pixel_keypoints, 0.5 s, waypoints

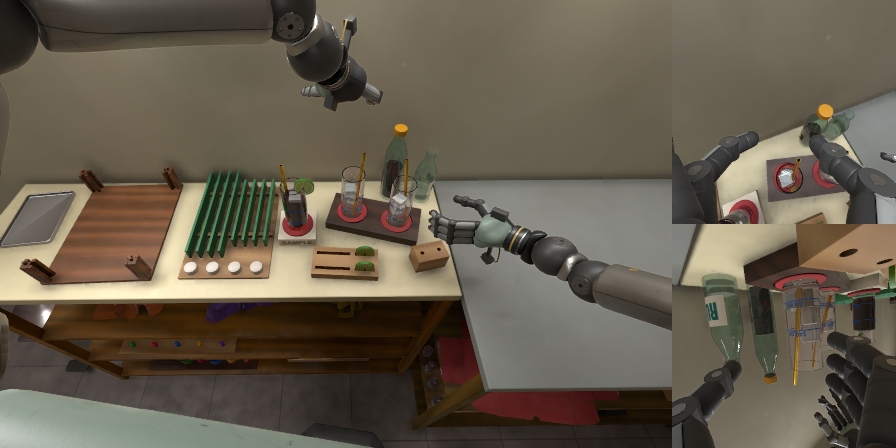R 268 -31 773, -69 -40 61, -71 54 -45, 84, tips 0 -52 145, 23 49 147, 0 50 147, -23 49 146. L 37 -265 661, 28 -13 95, 91 34 -23, 49, tips 0 34 145, 23 -103 129, 0 -32 146, -23 -103 129. Base. Head 8 52. Camera 723, 0 -61 -79

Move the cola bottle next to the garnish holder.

R679567409624512388612571358t500499500i500500500m500500500r500500500 L562306629580328613548316605t500500500i500500500m500500500r500500500 B500500500 E501500
